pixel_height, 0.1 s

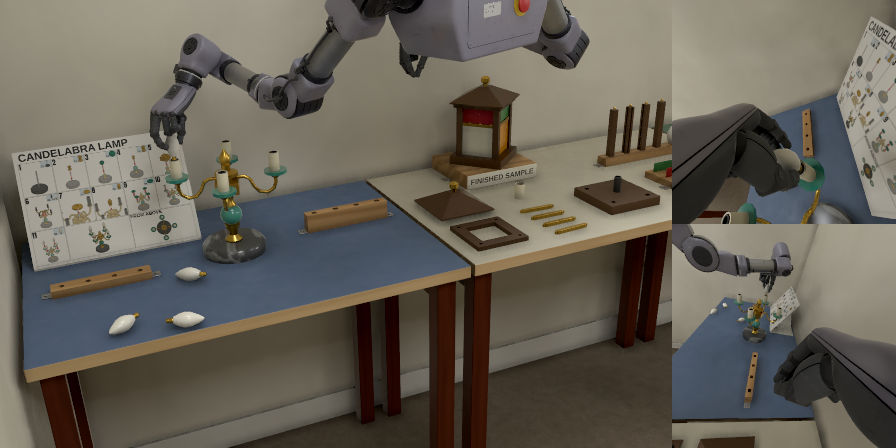R 186 455 2028, -5 94 -33, -100 -5 1, 0, tips 15 41 124, 21 52 125, 5 49 125, -12 41 60, -27 39 55. L -422 533 1765, 0 100 0, 68 0 73, 31, tips 15 -24 124, 22 -69 125, 5 -70 125, -11 -40 66, -27 -38 59. Base. Camera 831, -2 40 92, 100 5 0

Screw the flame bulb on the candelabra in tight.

R414071376t501504499i500498499m500500499r500500500l500500500 L170141298499501500494t500497500i500502500m500502500r500500500l500500500 B500500500
